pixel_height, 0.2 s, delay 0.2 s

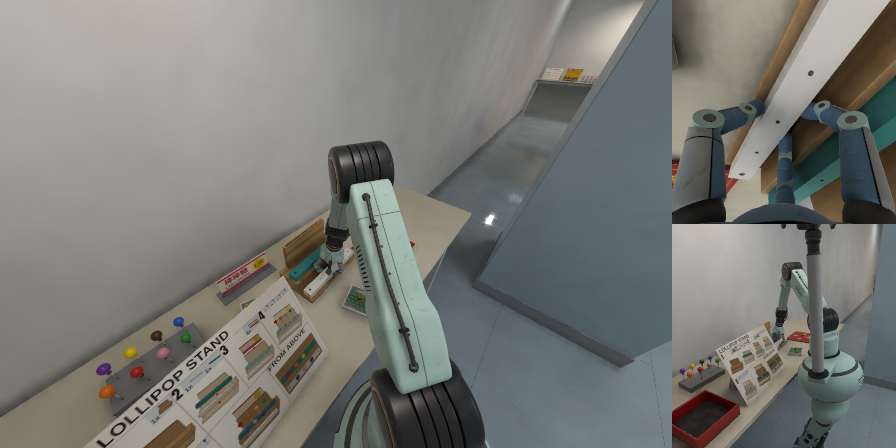R -29 721 598, -14 98 12, -78 -19 60, 43, tips 0 -33 146, 23 15 145, -23 16 145. Base. Camera 760, 0 63 77, 100 0 0

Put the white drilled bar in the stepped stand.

R328267038500500500507t500496500i504502500m497502500 B500500500
